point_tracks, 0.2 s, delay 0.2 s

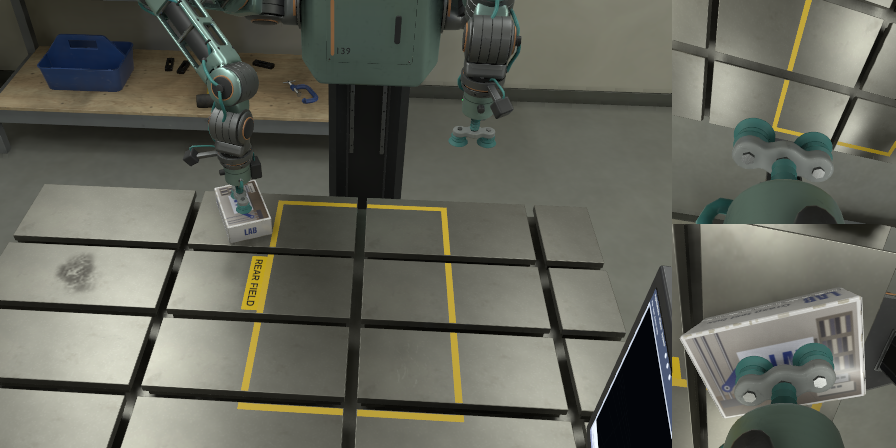R -197 -46 1416, 0 75 66, -35 -62 70, 0. L 233 -140 1166, 0 74 67, -100 -5 5, 40. Camera 1809, 0 -74 -67
0: (234.1, 153.7, 1.336)
1: (241.3, 203.7, 1.409)
2: (238.8, 197.9, 1.423)
10: (481.4, 79.0, 1.086)
11: (453.6, 140.3, 1.168)
12: (488.9, 141.7, 1.165)

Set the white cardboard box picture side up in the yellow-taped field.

0: (240.3, 139.6, 1.294)
1: (247.4, 191.8, 1.367)
2: (244.9, 186.0, 1.381)
10: (481.3, 78.7, 1.086)
11: (453.5, 140.1, 1.167)
12: (488.9, 141.4, 1.164)
